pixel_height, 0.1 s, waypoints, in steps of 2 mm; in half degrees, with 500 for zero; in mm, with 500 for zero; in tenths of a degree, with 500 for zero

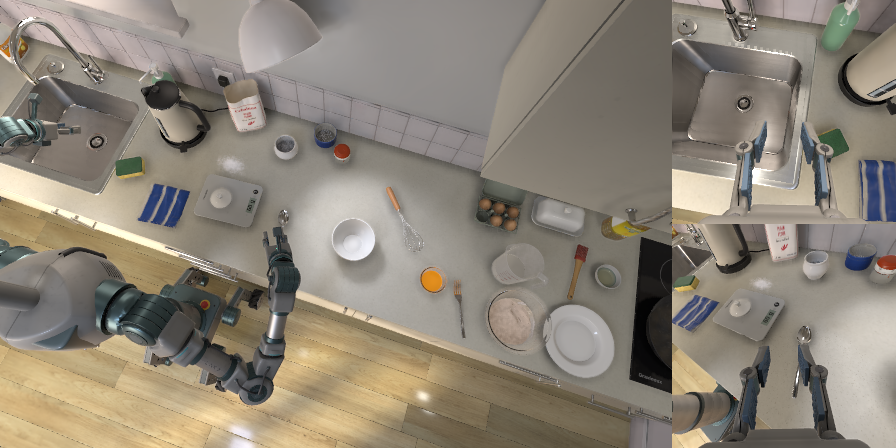R -181 1151 342, -27 61 75, 96 13 24, 36. L -876 1109 700, 10 81 57, 98 1 -19, 44. Base. Camera 2196, 1 95 31, 100 -1 0

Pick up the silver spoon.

R277238511501515493500 L068127544500500500500 B500499500
